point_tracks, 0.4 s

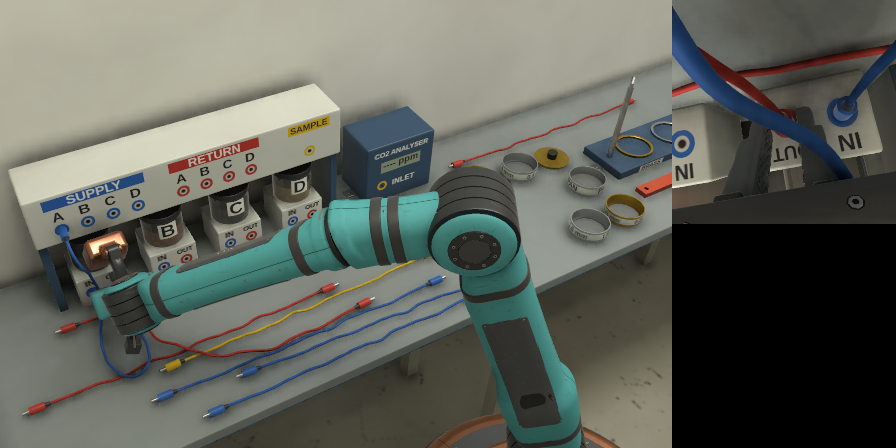R -404 123 1376, -38 -2 92, -88 32 -36, 20. Camera 1056, 1 -74 -67
0: (126.6, 295.6, 1.265)
1: (129.4, 284.7, 1.383)
2: (108.2, 292.3, 1.369)

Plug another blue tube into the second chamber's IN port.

0: (145.2, 304.7, 1.216)
1: (142.5, 294.7, 1.332)
2: (121.2, 303.9, 1.316)
